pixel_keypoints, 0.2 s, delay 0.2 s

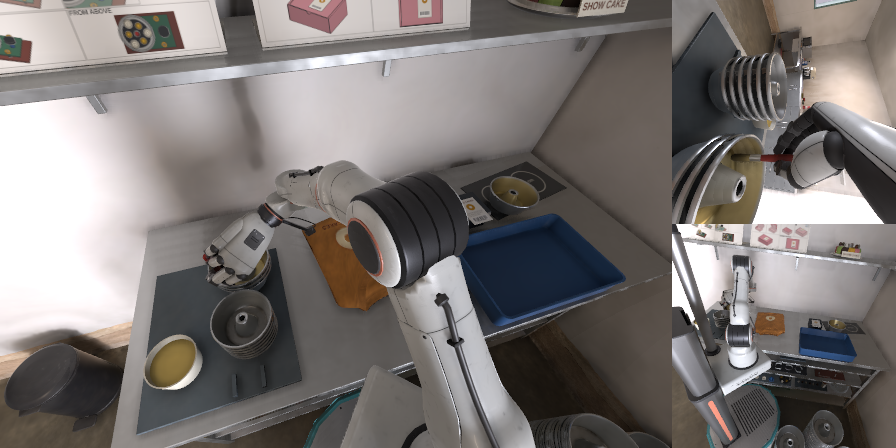R -298 119 711, -74 38 55, -18 68 -71, 7, tips 19 52 176, 33 79 177, 9 81 180, -15 61 79, -31 60 72. Base. Head 26 50. Camera 1645, 0 -64 -77

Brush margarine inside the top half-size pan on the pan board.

R420549492394567488391576495t505526490i497484493m499489494r501500500l501500500 B500500500
